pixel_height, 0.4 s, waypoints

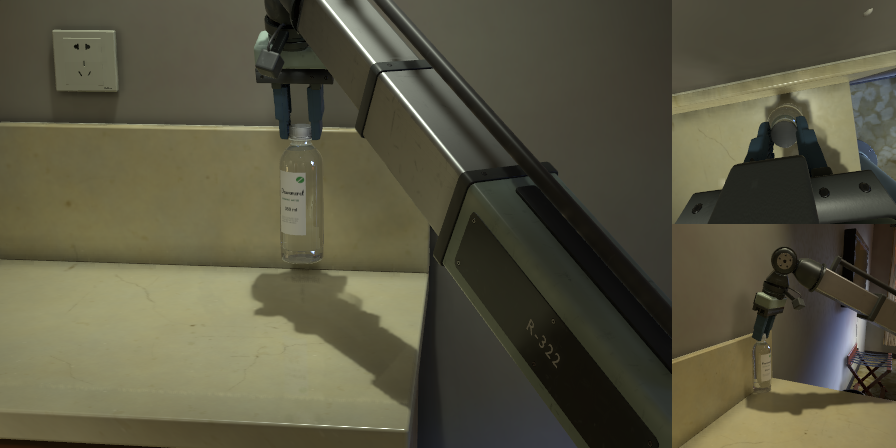R -46 234 1363, 4 94 34, 99 1 -12, 29. Camera 442, 0 26 97, 100 0 0

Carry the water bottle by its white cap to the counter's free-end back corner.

R362129205500500500496
